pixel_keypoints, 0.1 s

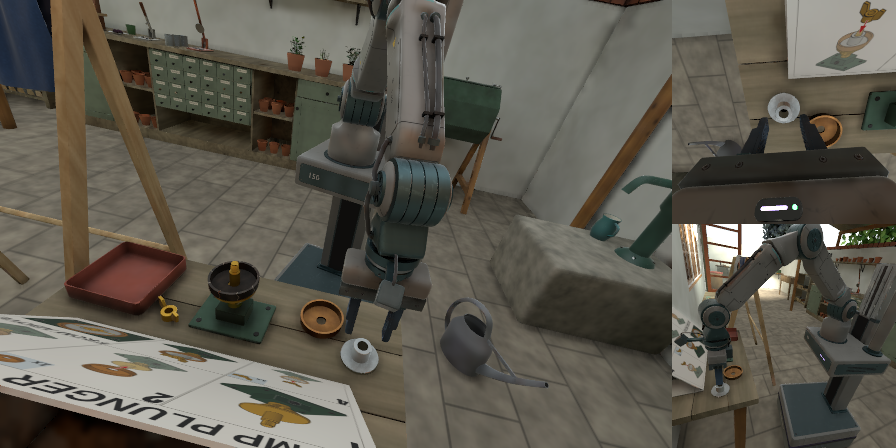R 48 155 450, -16 85 50, -98 -20 3, 44. Base. Camera 424, 17 -84 -51

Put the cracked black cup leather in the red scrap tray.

R549510441553625445504607453 B500500500
